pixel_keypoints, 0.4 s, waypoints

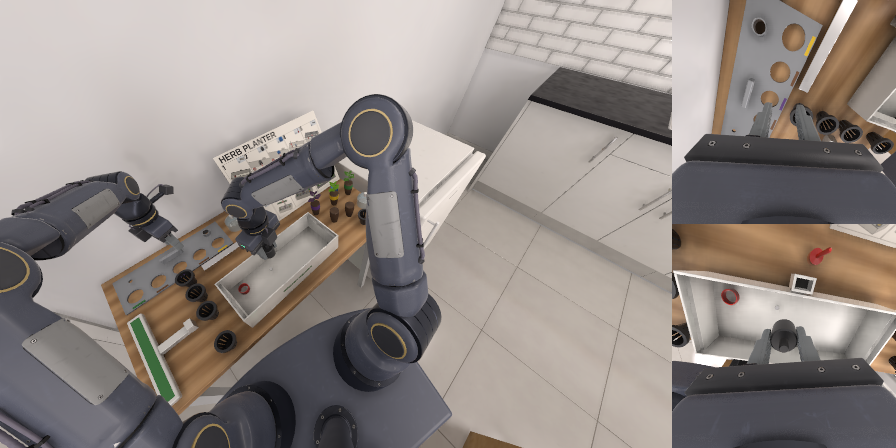R -201 76 662, 0 59 81, 47 -71 52, 35. L -487 57 671, 1 60 80, 89 36 -28, 34. Base. Camera 710, 0 -59 -81

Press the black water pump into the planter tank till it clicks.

R416513523423555524432537516 L301501586331541570323527578 B500500500
